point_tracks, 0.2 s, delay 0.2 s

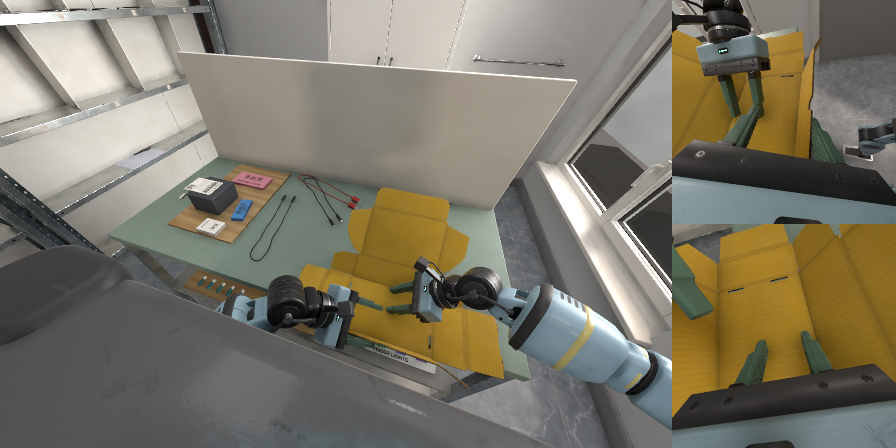R 150 199 586, -64 35 68, 32 -68 66, 47. L 80 223 496, 82 40 41, -30 91 -29, 66. Base. Camera 1426, 0 -70 -71
0: (435.9, 292.4, 0.505)
1: (390.3, 310.8, 0.564)
2: (394.3, 287.7, 0.608)
10: (325.8, 311.0, 0.446)
11: (366.1, 344.4, 0.484)
12: (375.9, 303.9, 0.508)
base: (0.000, 0.000, 0.000)

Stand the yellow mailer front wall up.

0: (434.3, 294.9, 0.510)
1: (389.6, 313.0, 0.570)
2: (393.7, 289.9, 0.614)
10: (338.1, 288.8, 0.467)
11: (371.6, 323.9, 0.505)
12: (377.7, 297.1, 0.535)
